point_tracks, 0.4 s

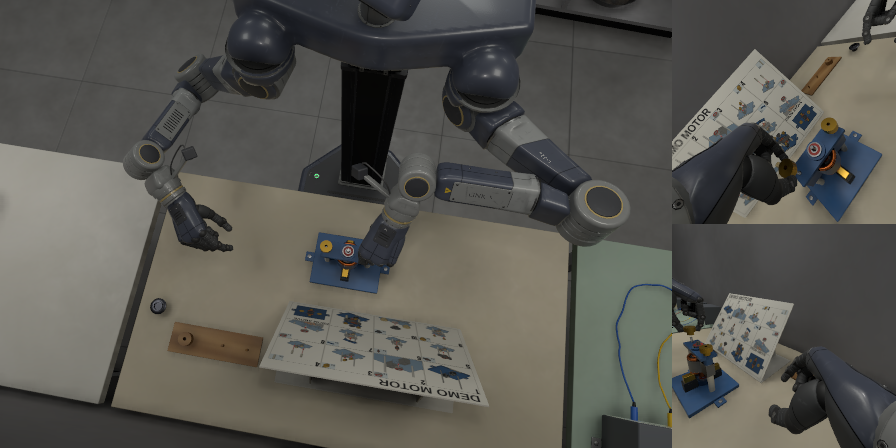R -243 29 1032, 61 37 70, 16 80 -57, 23, tips 15 21 124, 15 73 126, 6 43 74, -10 41 66, -21 39 59. L 76 59 995, 1 27 96, 50 -83 23, 11, tips 15 -29 124, 15 -65 125, 7 -45 62, -10 -42 56, -22 -41 51. Base. Camera 2010, -1 -27 -96
0: (180.9, 215.4, 0.948)
1: (226.1, 228.4, 1.044)
2: (226.5, 244.0, 1.019)
3: (0.015, 0.021, 0.124)
4: (0.015, 0.073, 0.126)
5: (0.006, 0.043, 0.074)
6: (-0.010, 0.041, 0.066)
7: (-0.021, 0.039, 0.059)
10: (374.3, 237.3, 0.880)
11: (373.8, 244.4, 0.999)
12: (366.8, 256.6, 0.992)
13: (0.015, -0.029, 0.124)
14: (0.015, -0.065, 0.125)
15: (0.007, -0.045, 0.062)
16: (-0.010, -0.042, 0.056)
17: (-0.022, -0.041, 0.051)
base: (0.000, 0.000, 0.000)

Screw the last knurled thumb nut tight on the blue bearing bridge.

0: (181.0, 215.3, 0.948)
1: (226.1, 228.3, 1.044)
2: (226.6, 244.0, 1.019)
3: (0.015, 0.020, 0.125)
4: (0.015, 0.073, 0.125)
5: (0.006, 0.043, 0.073)
10: (374.4, 237.4, 0.882)
11: (372.6, 246.7, 1.000)
12: (368.1, 254.5, 0.996)
13: (0.016, -0.043, 0.120)
14: (0.017, -0.051, 0.121)
16: (-0.011, -0.042, 0.056)
17: (-0.021, -0.041, 0.051)
